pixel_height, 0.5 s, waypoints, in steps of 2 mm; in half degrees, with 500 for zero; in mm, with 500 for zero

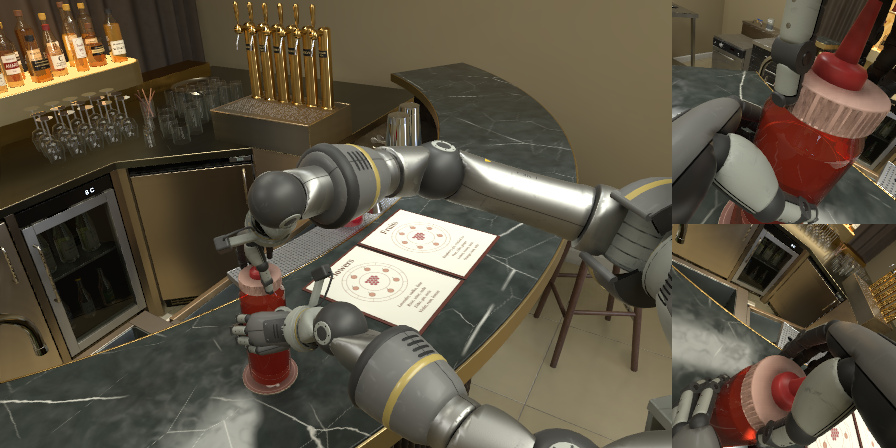R -147 475 676, 0 100 1, -47 -1 88, 58, tips 6 4 104, 20 73 105, 4 76 105, -10 72 102, -23 71 91. L -142 557 676, -17 53 83, 98 -1 21, 64, tips 11 -2 104, 19 -78 105, 4 -79 106, -10 -78 102, -23 -74 91. Camera 1786, -2 50 87, 100 5 0

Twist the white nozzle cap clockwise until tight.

R256276656499504499487t502503501i500498500m500499500r500500500l500500500 L263317615500496500487t501497500i500501500m500500500r500500500l500499500
